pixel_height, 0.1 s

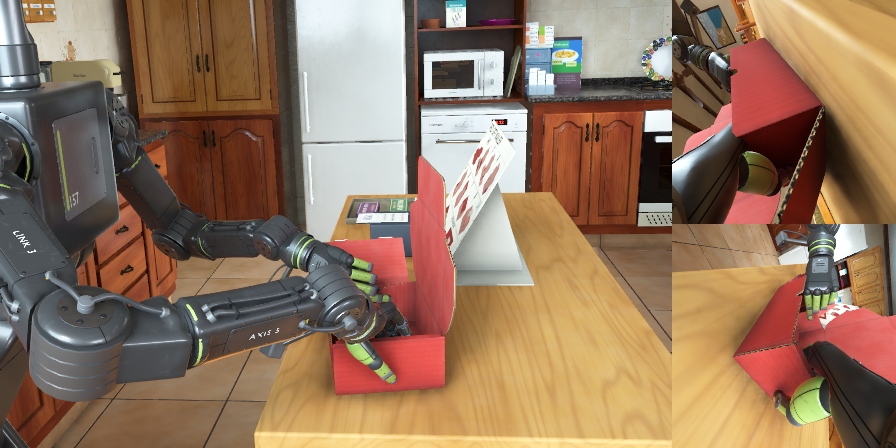R 56 488 970, 48 87 13, -5 -11 99, 11, tips 16 40 121, 21 67 125, 5 67 124, -12 67 121, -27 67 109. L 63 461 1204, 93 35 8, -8 -1 100, 0, tips 15 -40 124, 17 -51 126, 6 -45 63, -10 -43 56, -22 -42 51. Base. Camera 518, -1 27 96, 100 4 0

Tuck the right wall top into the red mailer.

R391372031506501500489t502522489i499486496m500491497r500495499l500499500 L383298050501500497500t506467483i508534480m500500500r500500500l501500500 B500500500
